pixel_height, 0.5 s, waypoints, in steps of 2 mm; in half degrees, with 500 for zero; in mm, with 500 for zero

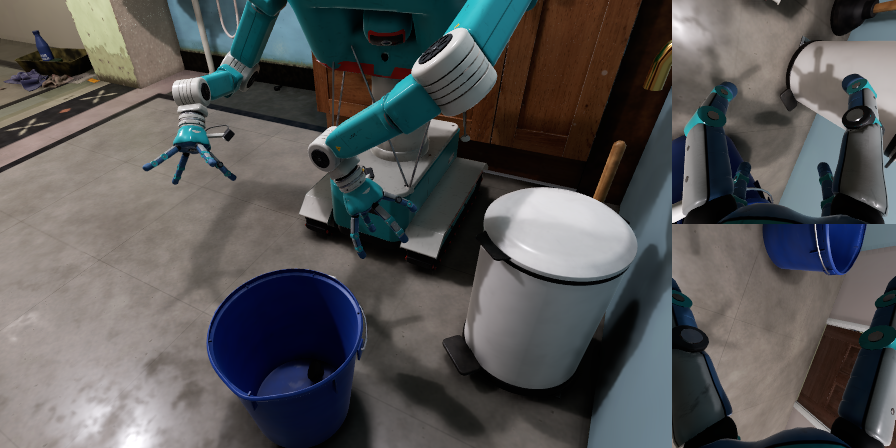R -369 518 836, 0 70 -71, -71 -50 -49, 126, tips 0 -105 99, 104 0 101, 0 103 101, -104 0 101. L 68 584 693, 49 84 -23, 77 -31 55, 126, tips 0 79 119, 69 0 123, 0 -70 123, -70 0 123. Camera 871, -4 62 78, 100 7 0

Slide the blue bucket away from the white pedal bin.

R192181176t500500500i501500498m500502497r499500499 L343230147473498528480t500482505i487500501m500514501r514500501
